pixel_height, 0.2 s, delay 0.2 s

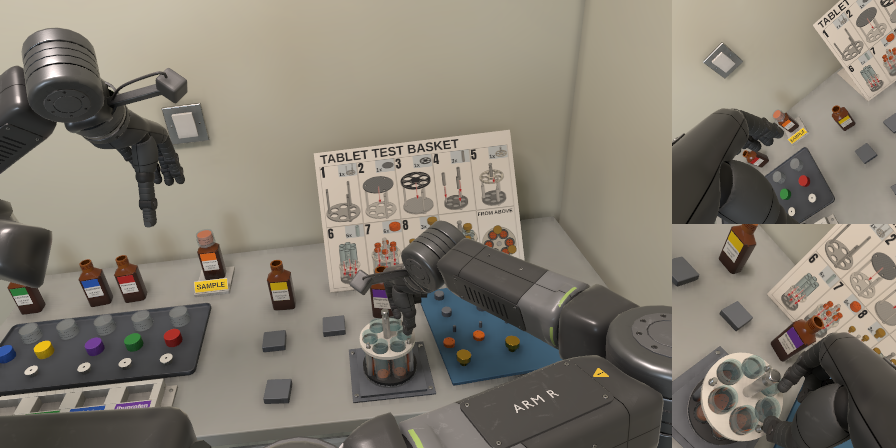R 42 606 680, 0 100 1, -28 -1 96, 14, tips 15 26 124, 15 68 126, 6 43 73, -10 41 65, -21 40 59. L -272 314 642, 0 100 0, -2 0 -100, 96, tips 15 12 123, 21 -106 124, 4 -106 125, -13 -107 122, -28 -104 102. Base. Camera 721, -6 51 86, 99 11 0

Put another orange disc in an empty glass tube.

R408311127500496500504t500497500i500502500m500500501r500499501l500500501 L162195407 B500500500
